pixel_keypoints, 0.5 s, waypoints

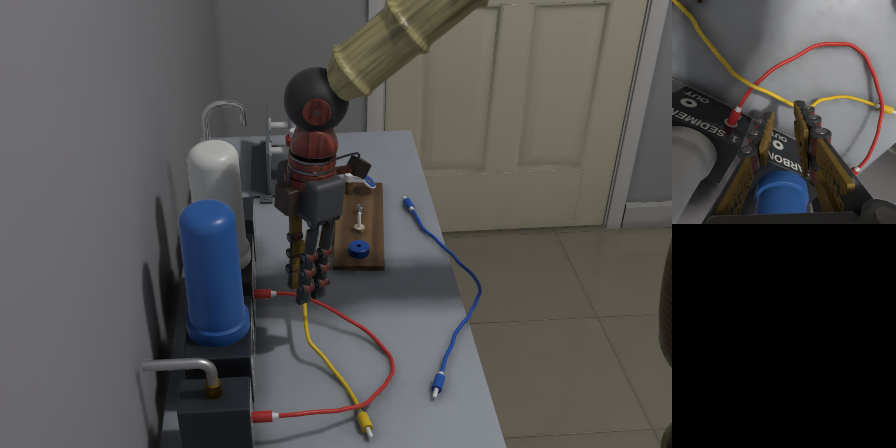R -47 82 1225, -8 86 51, 61 44 -66, 25. Camera 1717, -1 -83 -56

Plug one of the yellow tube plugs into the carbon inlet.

R491511466473619458505630472
